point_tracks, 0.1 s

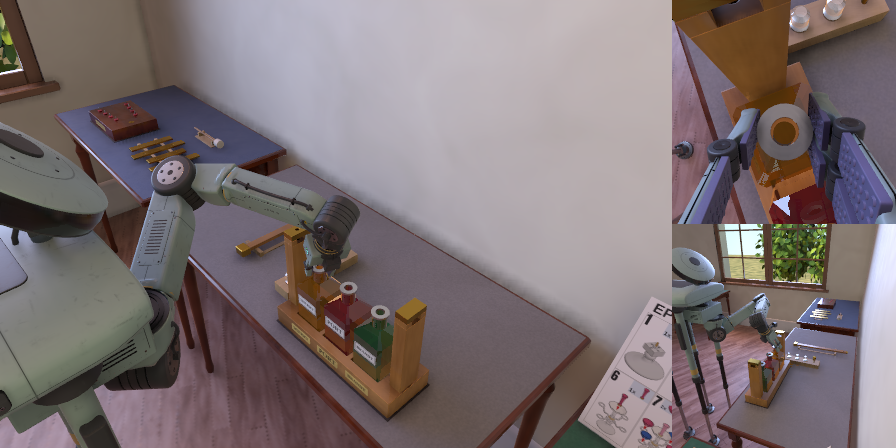R -38 99 1140, -16 43 89, 94 -20 27, 35. Base. Camera 1692, -1 -82 -57
0: (325.9, 245.7, 1.033)
1: (306.5, 269.1, 1.132)
2: (329.7, 263.7, 1.147)
base: (0.000, 0.000, 0.000)

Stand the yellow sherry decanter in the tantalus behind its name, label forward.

0: (325.4, 245.9, 1.033)
1: (301.8, 270.3, 1.129)
2: (333.5, 262.8, 1.149)
